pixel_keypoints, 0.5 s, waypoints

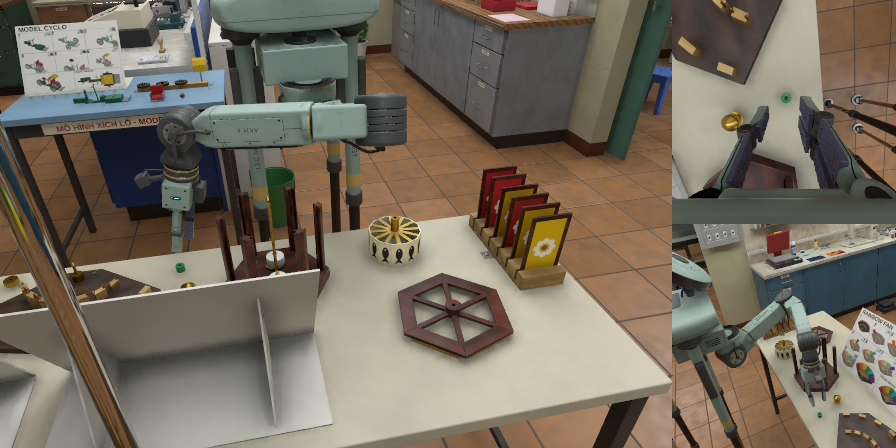R -326 28 999, -19 83 53, -4 -54 84, 38. Base. Camera 644, -3 -84 -54

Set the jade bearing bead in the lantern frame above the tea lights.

R347479538343563534345538532 B500500500
